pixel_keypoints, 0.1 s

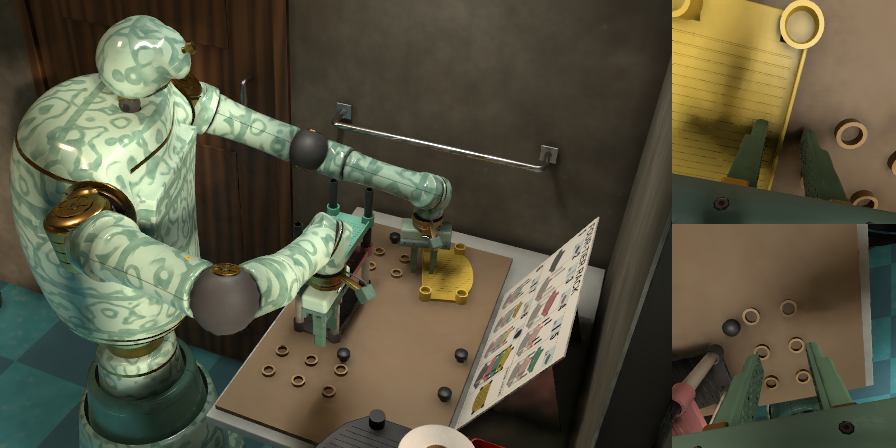R -19 195 1356, -2 82 58, -39 53 -76, 40. L 200 100 1716, -1 81 59, -99 -8 9, 30. Base. Camera 1114, 2 -81 -59

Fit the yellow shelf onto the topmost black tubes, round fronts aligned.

R489582500 L589500500575562500594564501 B500500500
